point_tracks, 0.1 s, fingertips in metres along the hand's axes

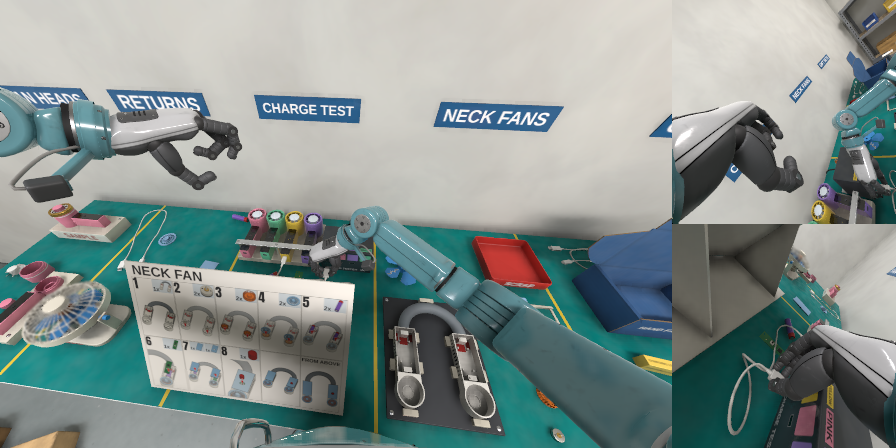R -31 136 634, -1 71 70, -100 -7 5, 11, tips 15 31 125, 22 57 125, 4 57 125. L -181 -91 371, 41 40 82, -70 71 1, 19, tips 17 -23 107, 17 -71 107, 7 -43 74. Base. Head 0 46. Camera 604, 0 -70 -72
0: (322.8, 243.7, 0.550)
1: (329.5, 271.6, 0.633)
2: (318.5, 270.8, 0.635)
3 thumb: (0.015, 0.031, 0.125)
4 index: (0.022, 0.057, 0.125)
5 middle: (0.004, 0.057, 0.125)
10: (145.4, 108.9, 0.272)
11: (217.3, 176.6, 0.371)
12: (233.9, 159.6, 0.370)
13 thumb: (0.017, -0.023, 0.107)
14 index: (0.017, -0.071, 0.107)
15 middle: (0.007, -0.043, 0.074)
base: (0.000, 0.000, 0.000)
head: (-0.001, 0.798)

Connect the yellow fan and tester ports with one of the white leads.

0: (323.1, 243.2, 0.551)
1: (327.6, 270.9, 0.635)
2: (320.4, 270.3, 0.636)
3 thumb: (0.018, 0.053, 0.117)
4 index: (0.020, 0.043, 0.119)
5 middle: (0.005, 0.049, 0.122)
10: (145.6, 109.0, 0.272)
11: (217.3, 176.7, 0.371)
12: (234.0, 159.7, 0.370)
15 middle: (0.007, -0.044, 0.073)
